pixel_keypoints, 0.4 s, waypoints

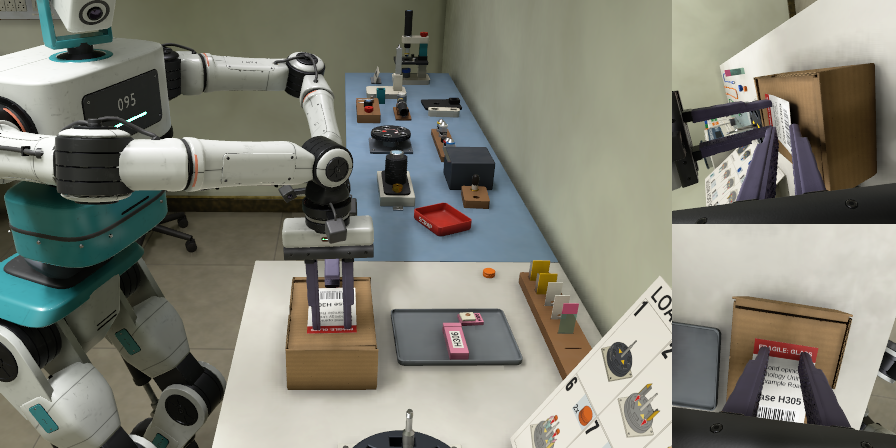R -6 147 1050, 3 90 44, -100 3 1, 36. L -6 87 1137, 1 79 -61, 0 61 79, 15. Base. Camera 680, 0 -90 -44

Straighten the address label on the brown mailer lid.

R492525501513626501477628501 L495447533495535535495517536 B500500500
